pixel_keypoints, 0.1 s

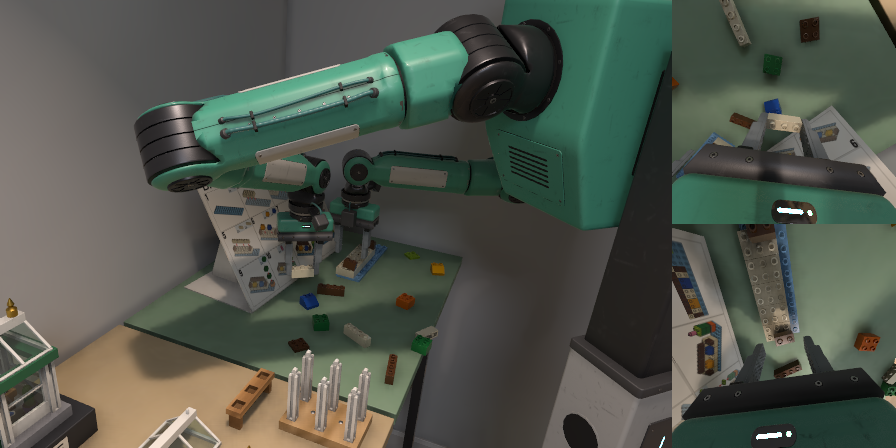R 38 63 1246, -6 92 38, 92 20 -35, 57. L -71 93 1086, -7 92 39, -98 1 -20, 47. Base. Camera 608, 7 -92 -38

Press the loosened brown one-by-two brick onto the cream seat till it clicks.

R518473503501537501527546504 L468486500453565501478564499
